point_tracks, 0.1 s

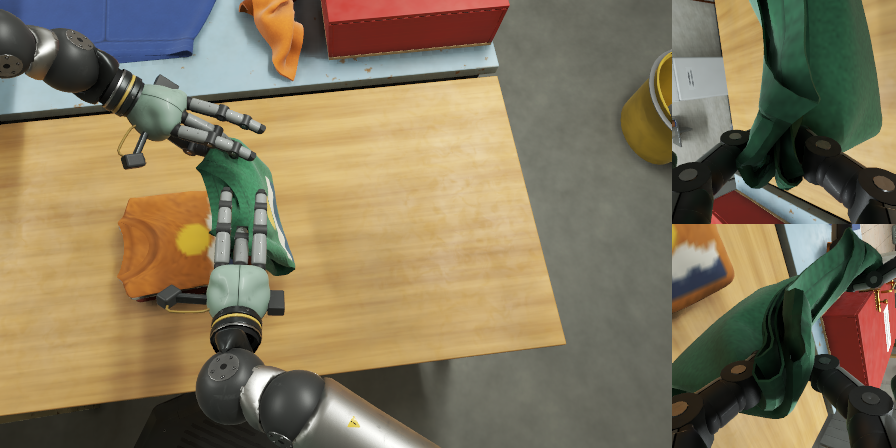R -136 26 676, -12 -63 77, 15 -78 -61, 3, tips 0 -14 145, 23 78 145, 0 7 148, -23 78 145. L -172 -110 722, 72 41 57, -66 12 74, 4, tips 0 10 145, 23 -77 145, 0 -12 148, -23 -78 145. Base. Camera 913, 1 -30 -95
0: (237.2, 303.7, 0.584)
1: (240.7, 246.6, 0.683)
2: (241.2, 234.6, 0.669)
3: (0.000, -0.014, 0.145)
4: (0.023, 0.078, 0.145)
5: (0.000, 0.007, 0.148)
6: (-0.023, 0.078, 0.145)
10: (150.6, 109.1, 0.654)
11: (219.8, 153.4, 0.731)
12: (227.3, 149.7, 0.713)
13: (0.000, 0.010, 0.145)
14: (0.023, -0.077, 0.145)
15: (0.000, -0.012, 0.148)
16: (-0.023, -0.078, 0.145)
base: (0.000, 0.000, 0.000)

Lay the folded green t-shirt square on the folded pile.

0: (219.9, 305.2, 0.592)
1: (230.2, 247.3, 0.691)
2: (230.9, 237.2, 0.679)
3: (0.000, 0.002, 0.139)
5: (0.000, -0.019, 0.133)
6: (-0.023, 0.077, 0.145)
10: (150.0, 107.4, 0.664)
11: (217.2, 154.0, 0.739)
12: (223.2, 151.6, 0.723)
13: (0.000, 0.002, 0.142)
14: (0.023, -0.078, 0.145)
15: (0.000, 0.003, 0.142)
